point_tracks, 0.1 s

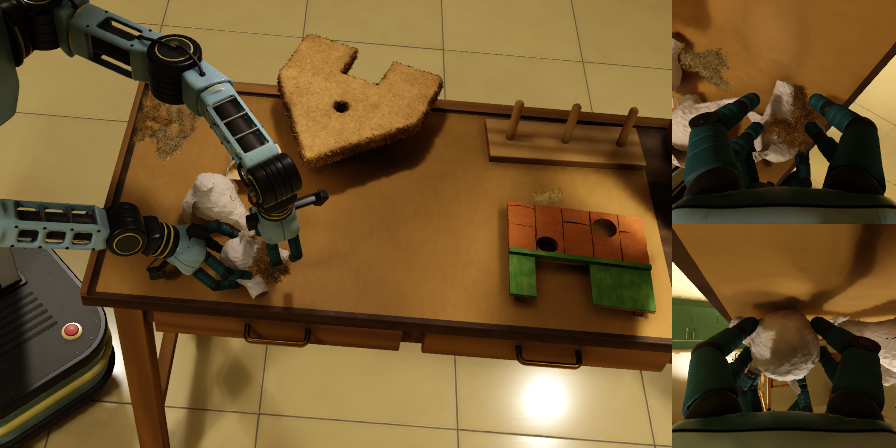R -178 67 1648, 74 26 62, -25 -74 62, 53, tips 19 -34 131, 19 35 131, -19 44 131, -19 -42 131. L -103 33 1625, -4 46 89, 37 83 -41, 50, tips 18 33 131, 19 -33 131, -19 -33 131, -19 33 132. Camera 1342, 7 -65 -76
0: (176.1, 243.9, 1.574)
1: (237.8, 277.1, 1.626)
2: (230.2, 245.2, 1.671)
3: (0.019, -0.034, 0.131)
4: (0.019, 0.035, 0.131)
5: (-0.019, 0.044, 0.131)
6: (-0.019, -0.042, 0.131)
10: (274.3, 209.6, 1.518)
11: (282.4, 259.2, 1.611)
12: (268.4, 225.2, 1.639)
13: (0.018, 0.033, 0.131)
14: (0.019, -0.033, 0.131)
15: (-0.019, -0.033, 0.131)
16: (-0.019, 0.033, 0.132)

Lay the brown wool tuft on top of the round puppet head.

0: (176.3, 244.2, 1.575)
1: (237.0, 273.8, 1.632)
2: (230.9, 248.7, 1.667)
3: (0.019, -0.031, 0.130)
4: (0.019, 0.031, 0.131)
5: (-0.019, 0.038, 0.131)
6: (-0.019, -0.036, 0.131)
10: (274.5, 208.8, 1.517)
11: (282.2, 258.5, 1.610)
12: (269.2, 225.1, 1.638)
13: (0.018, 0.031, 0.131)
14: (0.019, -0.030, 0.131)
15: (-0.019, -0.030, 0.131)
16: (-0.019, 0.031, 0.132)
